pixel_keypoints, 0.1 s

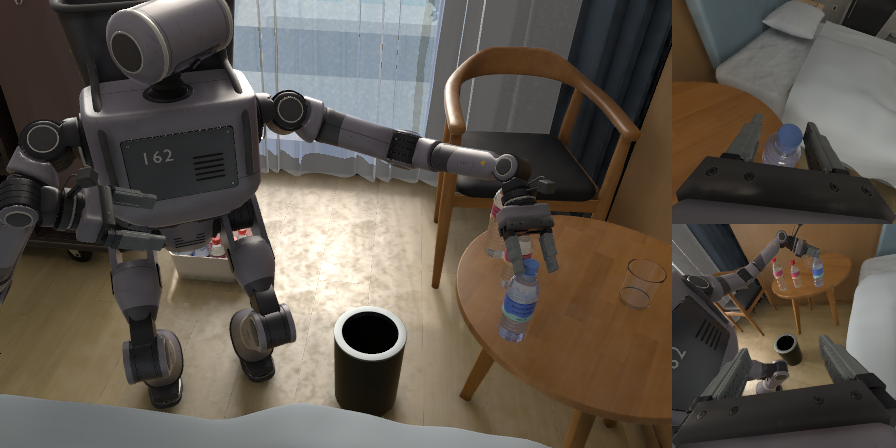R -323 -4 1024, 80 14 58, 34 69 -64, 94. L 387 83 1132, 12 94 -33, -99 8 -14, 58. Camera 1533, 2 -80 -60

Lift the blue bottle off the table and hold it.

R245480500 L683477500687564502707561498
